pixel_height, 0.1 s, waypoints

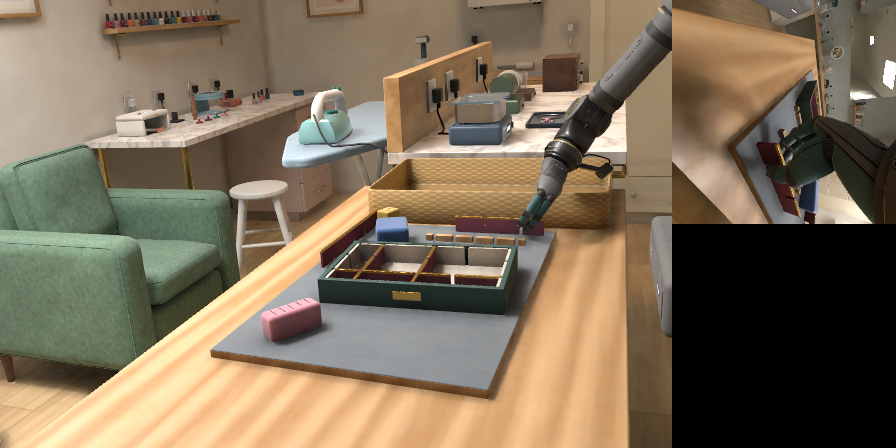R 307 373 1160, -49 85 21, -40 0 -92, 15, tips 13 26 105, 18 53 105, 4 53 105. Base. Camera 409, -2 29 96, 100 8 0

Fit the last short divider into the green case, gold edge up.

R526222034500500500501t500500500i500500500m500501500 B500500500
